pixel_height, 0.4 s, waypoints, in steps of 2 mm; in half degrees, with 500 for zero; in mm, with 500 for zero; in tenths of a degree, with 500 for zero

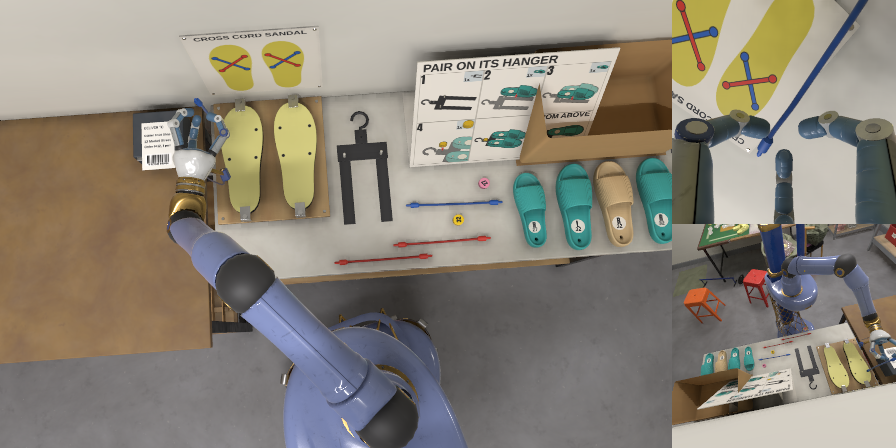R -298 1199 456, 8 -1 100, -99 13 8, 32, tips 0 -24 133, 20 12 133, -21 12 133. Base. Camera 2160, -1 98 18, 100 1 0

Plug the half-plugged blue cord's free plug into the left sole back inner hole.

R199102484500500500501t500500501i500499500m500500500 B500500500
